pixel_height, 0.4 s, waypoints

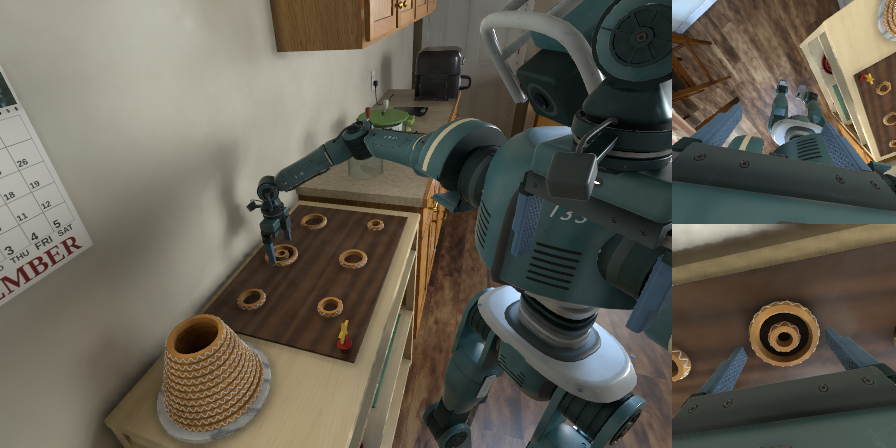R -228 669 957, 1 100 0, 29 0 96, 110. L 210 244 273, 0 100 0, -43 0 90, 110. Base. Camera 715, -4 53 85, 100 7 0

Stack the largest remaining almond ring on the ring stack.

R281252022
